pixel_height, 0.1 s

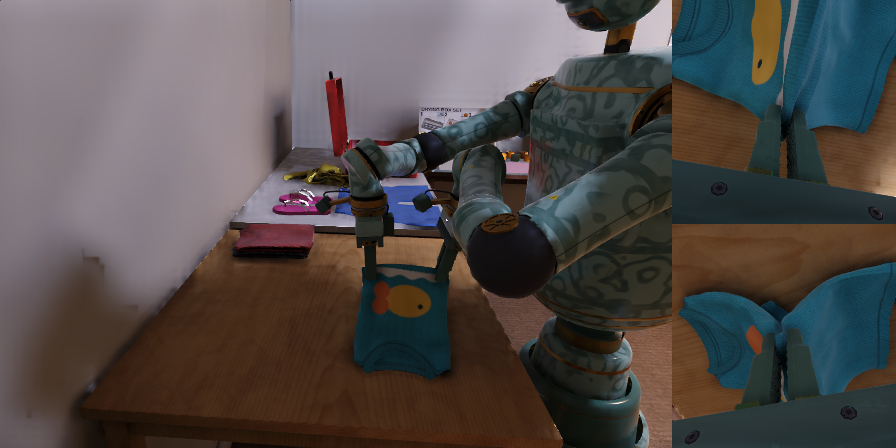R 75 364 711, 9 100 -1, 5 0 100, 7. L 208 364 706, -21 98 1, 6 0 100, 7. Base. Camera 485, 1 35 94, 100 -2 0

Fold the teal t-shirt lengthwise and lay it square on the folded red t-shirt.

R370260142500500500497 L440263142500500500500
